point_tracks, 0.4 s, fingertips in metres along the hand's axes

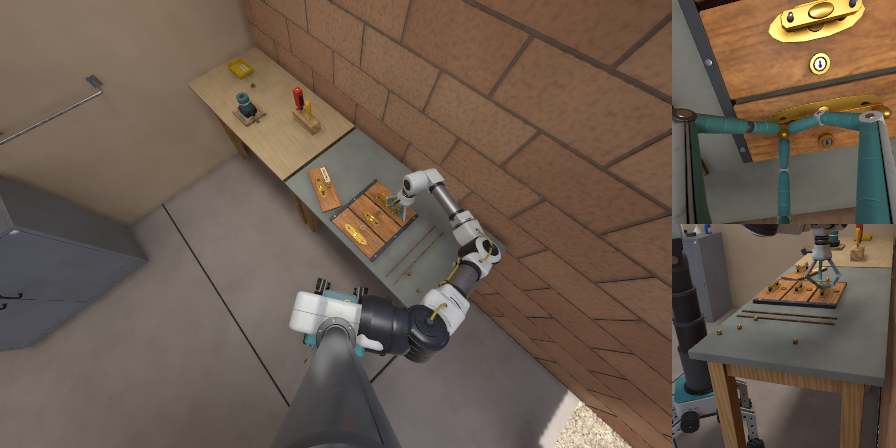R 326 -67 1193, 1 36 93, -3 -93 36, 12, tips 0 -12 166, 10 6 167, -11 7 166. Base. Camera 1124, 0 -36 -93
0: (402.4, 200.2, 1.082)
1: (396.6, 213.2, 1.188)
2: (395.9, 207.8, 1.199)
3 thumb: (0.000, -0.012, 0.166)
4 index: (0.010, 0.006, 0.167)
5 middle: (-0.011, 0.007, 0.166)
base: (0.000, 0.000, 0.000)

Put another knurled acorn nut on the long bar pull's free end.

0: (402.2, 200.5, 1.086)
1: (396.3, 212.4, 1.194)
2: (395.8, 209.0, 1.202)
3 thumb: (0.000, -0.007, 0.164)
4 index: (0.003, 0.002, 0.163)
5 middle: (-0.005, 0.003, 0.162)
